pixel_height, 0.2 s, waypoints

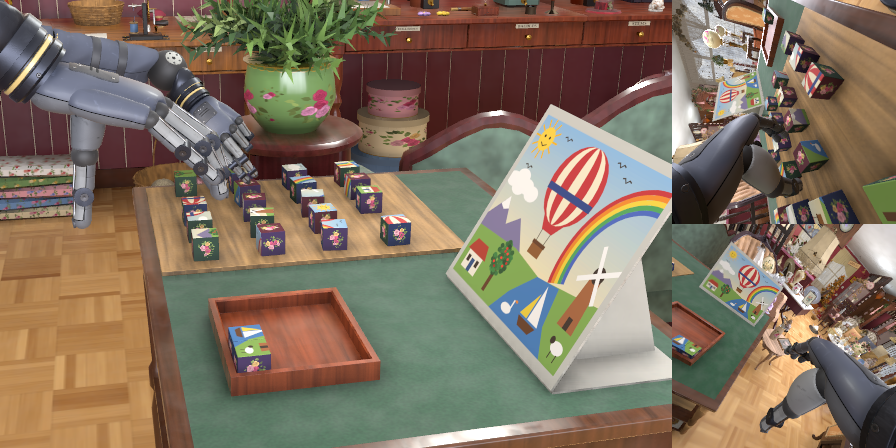R -159 265 774, 20 98 5, 95 -21 24, 96, tips 15 -12 123, 21 106 124, 4 106 125, -13 107 122, -28 104 102. L -163 500 1634, 56 80 22, -37 1 93, 67, tips 15 -6 124, 24 -88 126, 7 -88 126, -10 -40 66, -21 -39 59. Camera 578, 1 35 94, 100 -2 0

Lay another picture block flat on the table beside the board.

R148197313t500500500 L240167077501500500501t500500500i500500500m500500500r500500500l501499500
